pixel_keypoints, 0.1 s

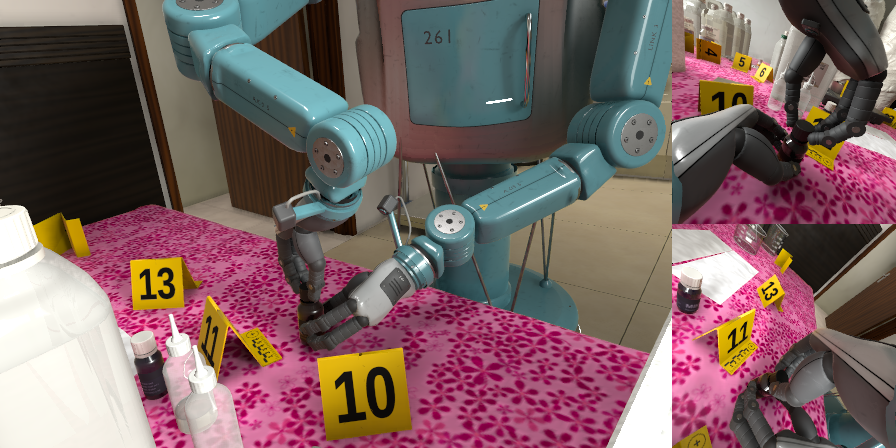R -38 83 577, 9 93 35, -56 -24 79, 16, tips 15 32 124, 21 62 125, 4 64 125. L -27 133 596, -80 46 39, 23 -36 90, 27, tips 15 -26 124, 22 -68 125, 5 -69 125. Camera 363, -9 -93 -35

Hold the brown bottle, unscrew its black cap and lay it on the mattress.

R459461497476595509466588487t503525490i499483493m500491496 L553592501482636490476656513t503473491i499518494m499510497
